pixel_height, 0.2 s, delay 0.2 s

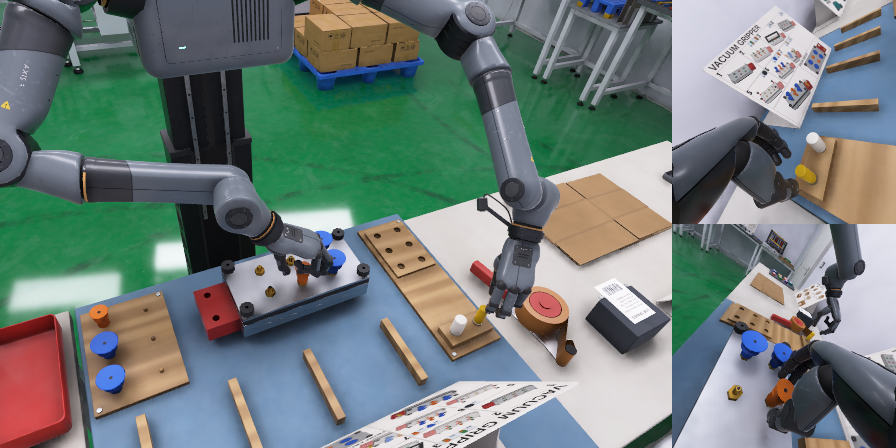R -5 696 610, 5 100 4, 99 -6 12, 43, tips 17 17 123, 26 76 124, 6 77 124, -13 40 66. L 386 713 572, 0 100 1, 22 -1 97, 30, tips 17 -24 124, 26 -70 125, 6 -70 124, -13 -40 67. Base. Camera 821, 6 68 73, 100 -9 0

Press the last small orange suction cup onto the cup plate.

R299260148500500500499t500501500i500500500m500500500r500500500 L493298108t500500499i500500500m500500500r500500500 B500500500
